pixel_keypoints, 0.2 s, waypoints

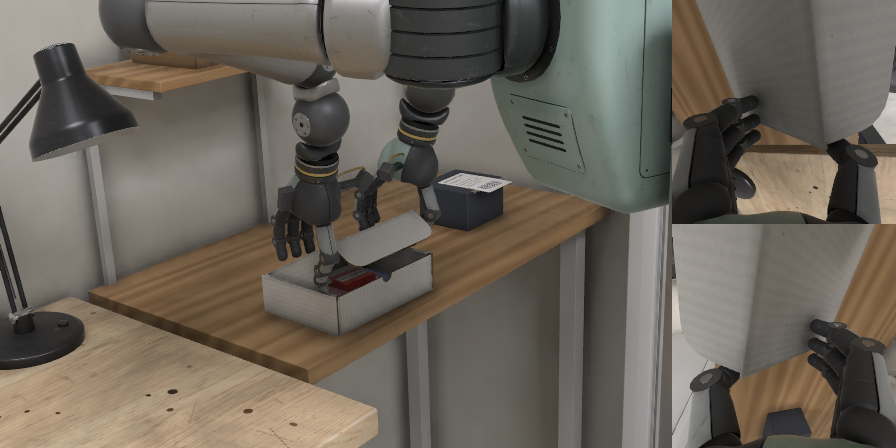R 88 3 1602, -22 88 41, -89 -35 29, 56, tips 0 -38 145, 23 37 146, 0 36 147, -23 36 147. L -40 53 1474, -9 83 55, 48 51 -71, 56, tips 0 38 145, 23 -37 146, 0 -36 146, -23 -36 146. Base. Camera 616, -6 -95 -32

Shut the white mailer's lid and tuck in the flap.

R574397500576512500535489500t500502500i500496500m500500500r500499500 L478448501483574501461534499t500498500i500501500m500500500r500500500 B500500500
